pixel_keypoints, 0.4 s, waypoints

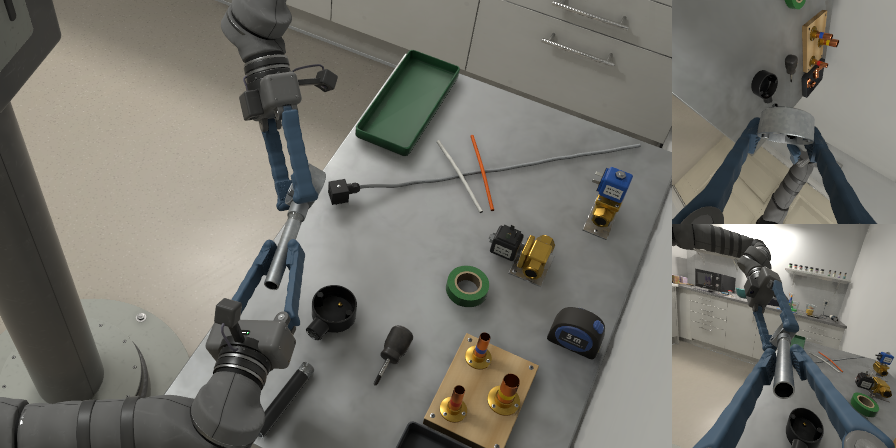R -70 39 1178, 24 -77 59, 92 -2 -40, 18. L -56 -40 1240, 22 97 -3, 35 -11 -93, 60. Camera 1118, 4 -61 -79

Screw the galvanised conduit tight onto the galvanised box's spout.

R419656499440536490452549510 L440329500467449503451460496
